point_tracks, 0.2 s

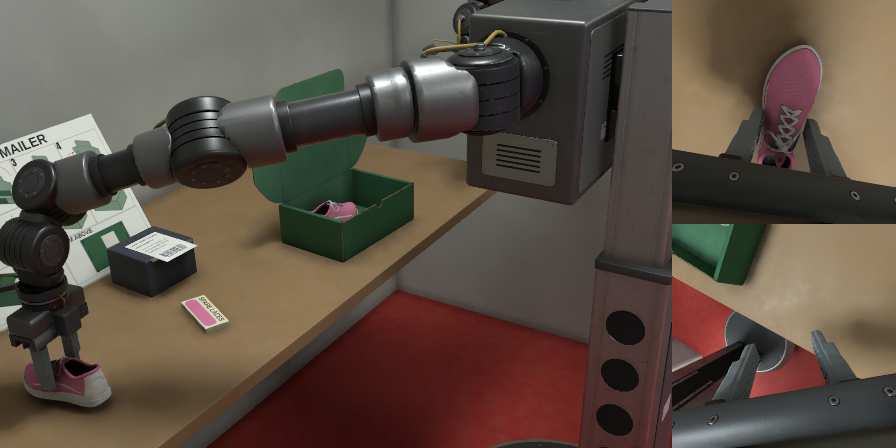R 262 -234 1800, -18 97 17, -5 -18 98, 58. L -408 219 1212, 4 91 42, 41 -40 82, 45. Base. Camera 730, -5 -91 -42
0: (465.5, 62.2, 1.780)
1: (457.6, 117.7, 1.761)
2: (450.7, 115.9, 1.838)
10: (44.3, 300.3, 1.162)
11: (74.4, 358.6, 1.239)
12: (44.5, 382.7, 1.186)
base: (0.000, 0.000, 0.000)

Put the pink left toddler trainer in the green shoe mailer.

0: (465.8, 62.1, 1.780)
1: (457.8, 117.6, 1.761)
2: (450.9, 115.8, 1.838)
10: (49.8, 262.6, 1.152)
11: (79.6, 325.1, 1.226)
12: (50.3, 345.0, 1.179)
